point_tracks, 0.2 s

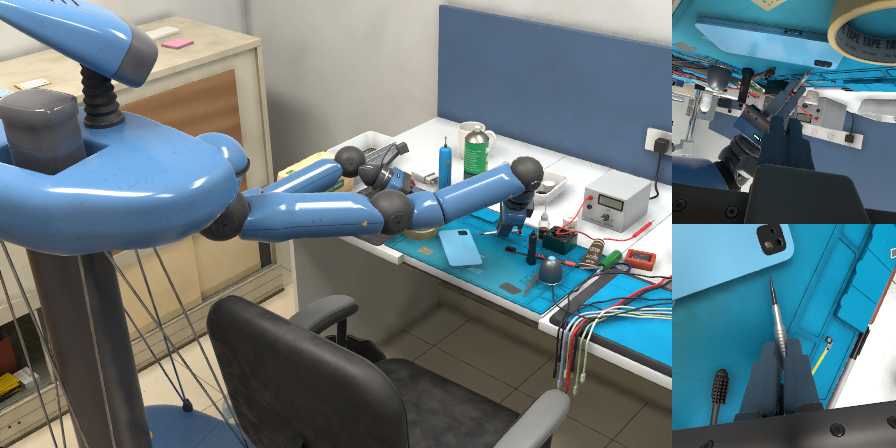R 404 13 1971, -6 55 83, 7 -83 56, 9. L 230 -45 1939, 88 45 11, 13 -46 88, 4. Base. Camera 1774, -4 -87 -49
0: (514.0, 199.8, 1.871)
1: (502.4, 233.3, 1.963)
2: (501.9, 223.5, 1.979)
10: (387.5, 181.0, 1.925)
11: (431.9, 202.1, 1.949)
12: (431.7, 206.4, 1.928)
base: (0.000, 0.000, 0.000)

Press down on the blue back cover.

0: (515.0, 202.3, 1.874)
1: (501.8, 234.8, 1.967)
2: (501.6, 226.0, 1.981)
10: (394.1, 194.1, 1.933)
11: (438.4, 214.1, 1.959)
12: (438.7, 218.6, 1.934)
